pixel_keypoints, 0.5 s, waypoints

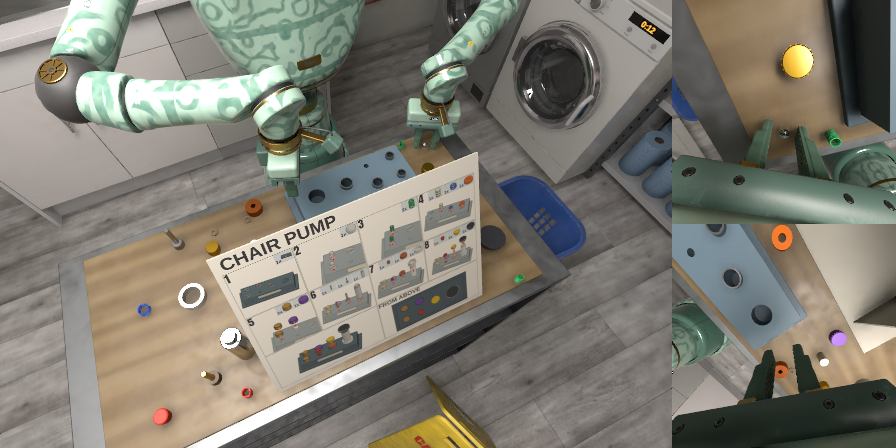R -83 -76 707, 3 49 87, 4 87 -49, 23. L 219 -198 911, 3 48 87, -99 -7 7, 30. Base. Camera 729, -3 -48 -87

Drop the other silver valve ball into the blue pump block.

R446375500 L597322497581377497593378498
